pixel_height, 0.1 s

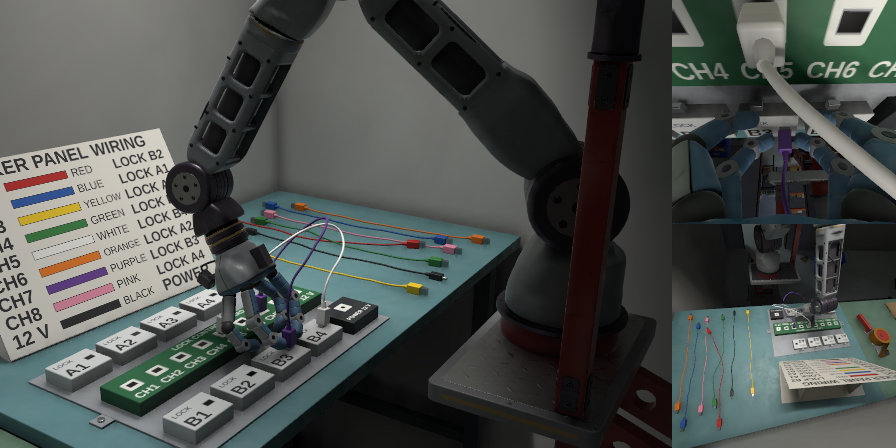R -79 506 1003, 46 86 -24, 50 -2 86, 47, tips 18 -31 131, 18 32 130, -18 20 146, -18 -20 146. Base. Camera 533, 0 31 95, 100 -1 0

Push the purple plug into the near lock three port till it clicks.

R277334033500500500499t500500500i500500500m500500500r500500500 B500500500
